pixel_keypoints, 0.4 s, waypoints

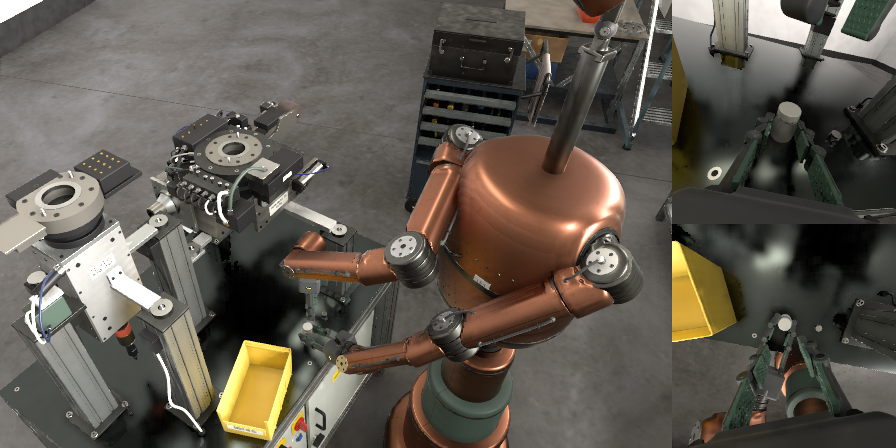R -75 260 1592, -1 72 69, 10 -69 72, 50. L -88 364 1696, -67 -14 73, 68 -50 54, 37. Camera 1457, 1 -72 -69

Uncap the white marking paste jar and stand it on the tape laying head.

R474585499474636499477609499 L497675495478652494468665497
